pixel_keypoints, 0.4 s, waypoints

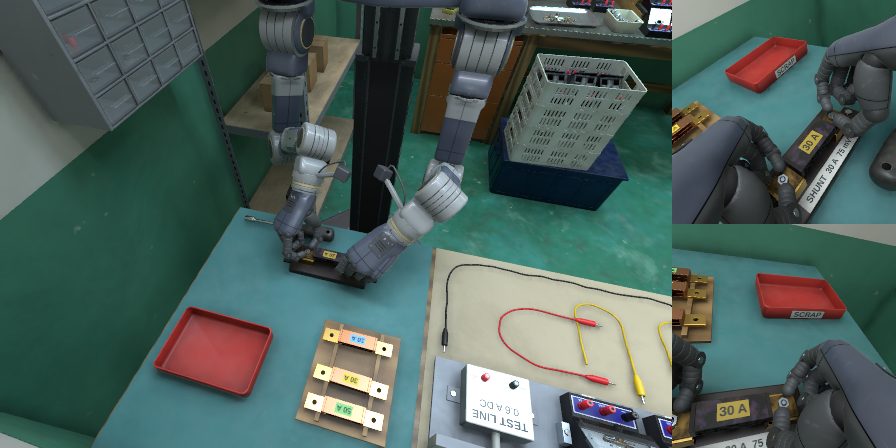R -61 65 725, 26 80 54, -73 52 -44, 4, tips 18 33 106, 18 61 108, 7 43 70, -10 41 61, -21 39 55. L 34 82 708, -25 39 89, 73 -52 44, 5, tips 18 -33 107, 18 -61 108, 6 -43 73, -10 -40 63, -22 -39 58. Base. Camera 633, 0 -64 -77

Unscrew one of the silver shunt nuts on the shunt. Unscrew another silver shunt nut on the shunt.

R453476500474540498468547502t500504501i500495500m500500503r500500505l500500504 L534528500518552498512560502t500495500i501505500m500500501r500500503l500500501 B500500500
